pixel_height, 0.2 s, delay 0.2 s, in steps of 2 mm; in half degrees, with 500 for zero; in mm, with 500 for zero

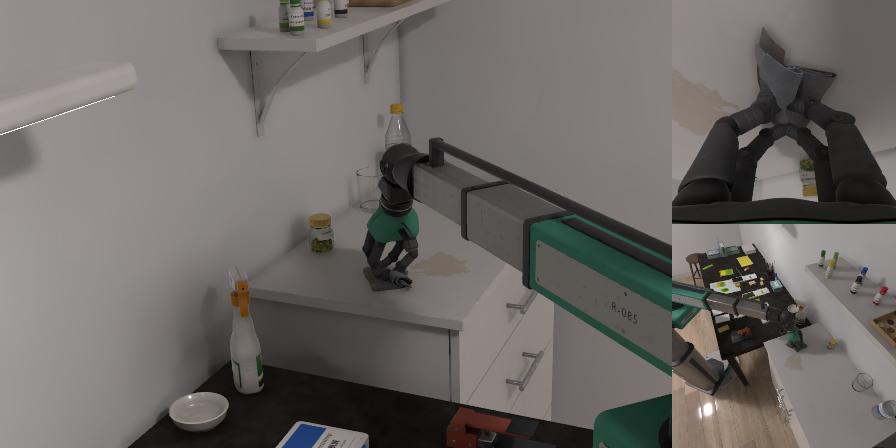R 59 698 1641, -13 94 32, -93 1 -38, 1, tips 18 -7 144, 18 10 144, -18 6 147, -18 -3 146. Camera 1579, -2 34 94, 100 6 0

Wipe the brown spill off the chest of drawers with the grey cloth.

R385266442500500501499t500526484i500463474m500456465r500542466
